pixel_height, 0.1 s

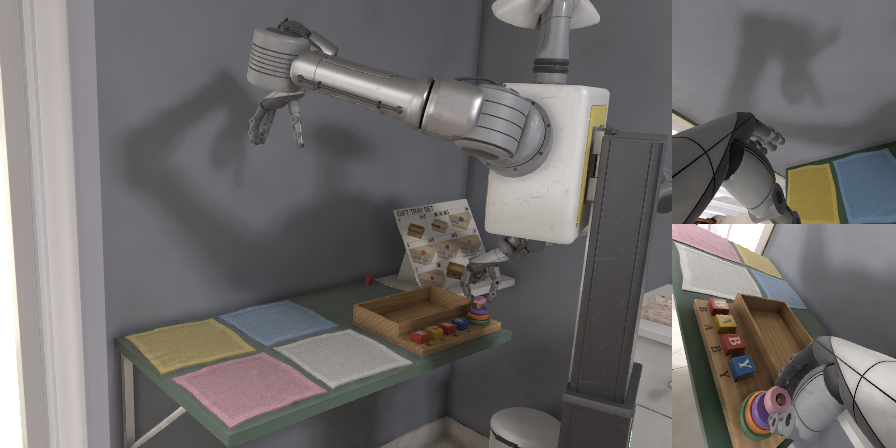R 433 574 1701, 0 100 0, -97 0 25, 30, tips 15 26 134, 26 72 135, 7 71 135, -11 47 60. L -129 141 1545, 0 100 0, 87 0 -49, 104, tips 9 10 133, 25 -112 135, 6 -113 135, -11 -113 131. Base. Camera 669, 1 22 98, 100 -4 0

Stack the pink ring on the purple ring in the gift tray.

R479297093500500500485t500520495i499489497m499492497r500500500 L280140528500500500500 B500500500
